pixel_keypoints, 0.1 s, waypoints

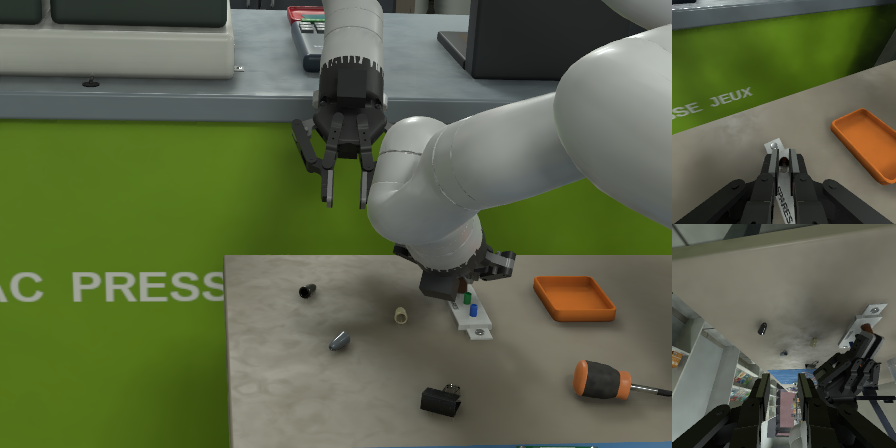R 12 -43 1245, -4 90 -43, 100 5 0, 30. L 137 48 1223, 23 27 93, 94 18 -28, 11. Camera 525, 5 -93 -36

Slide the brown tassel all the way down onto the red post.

R515305499489439499533443499 L608523500643571499604560502
